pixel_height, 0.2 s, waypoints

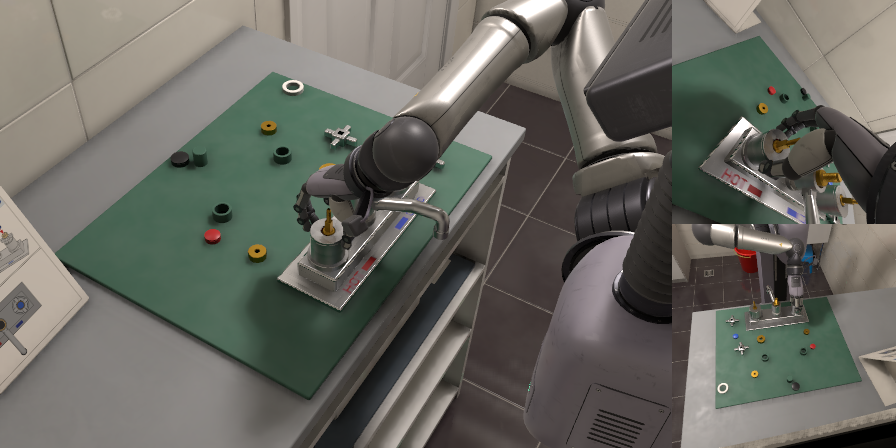R -3 726 710, 0 100 0, -78 0 63, 44, tips 13 9 105, 20 65 105, 6 65 105, -9 36 47. Camera 815, 1 71 70, 100 -1 0

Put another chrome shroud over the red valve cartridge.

R326229088500500500514t500494500i500508500m500509500r500499503
